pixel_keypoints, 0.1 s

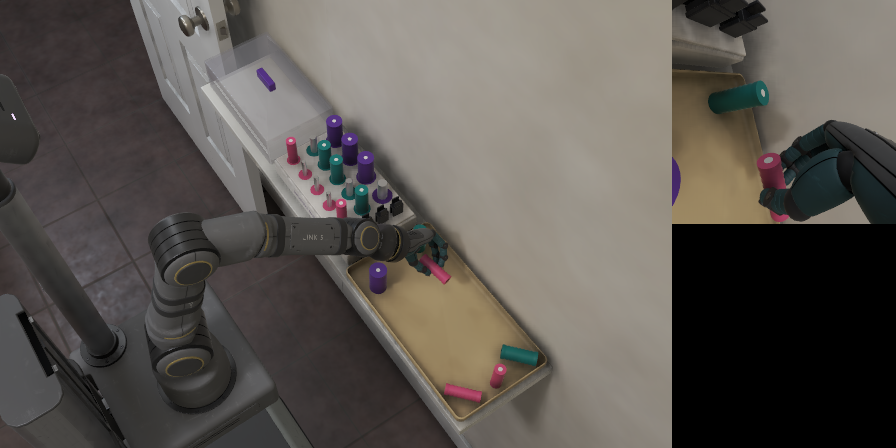R 180 78 1460, 43 69 58, 68 -67 30, 15, tips 13 25 105, 17 53 105, 3 53 106. Base. Camera 1347, -4 -55 -83

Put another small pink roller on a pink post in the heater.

R563470482580540491587529487t501514496i500491497m501495498 B500500500
